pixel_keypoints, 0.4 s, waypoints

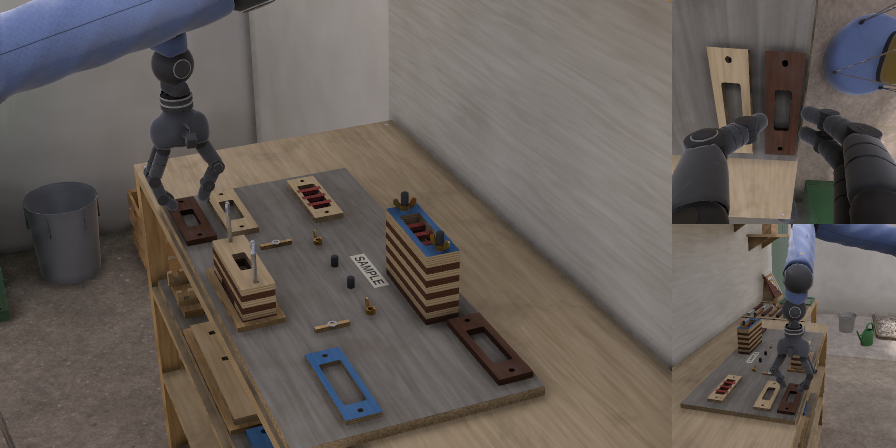R -286 -56 2142, 3 88 47, -94 19 -29, 42, tips 0 -33 177, 15 32 178, -15 32 178. Base. Camera 1025, -3 -88 -47

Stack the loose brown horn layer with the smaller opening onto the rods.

R347392506366472506338480506t500500500i500500500m500500500 B500500500
